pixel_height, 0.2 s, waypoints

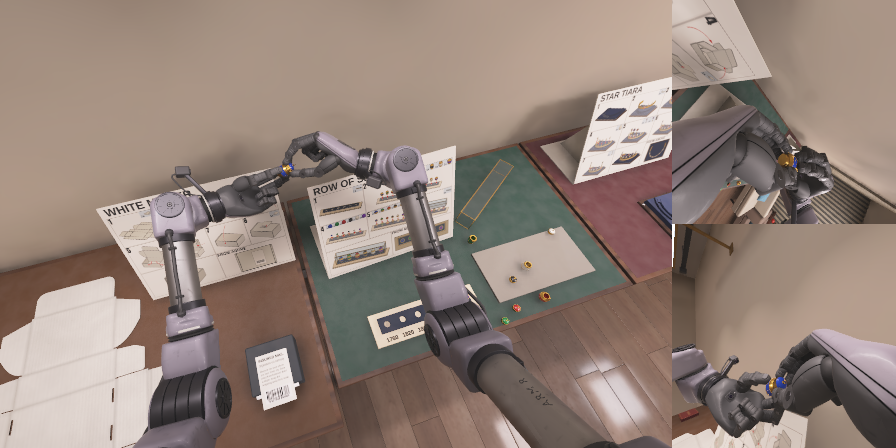R -91 500 426, -88 42 -20, -44 -61 65, 11, tips 15 35 124, 22 62 125, 5 59 125, -12 43 56, -28 41 51. L -120 510 419, 88 -39 26, -19 -81 -55, 17, tips 15 -31 124, 22 -63 126, 5 -63 125, -12 -42 56, -28 -40 51. Base. Head -17 60. Camera 877, 0 87 50, 100 0 0

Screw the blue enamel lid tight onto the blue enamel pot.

R291165379413542476489t503518494i499489496m500494497r500500500l500499500 L279171367566469518485t501493498i499507498m500505498r500499500l500500500 B500499500 E502500
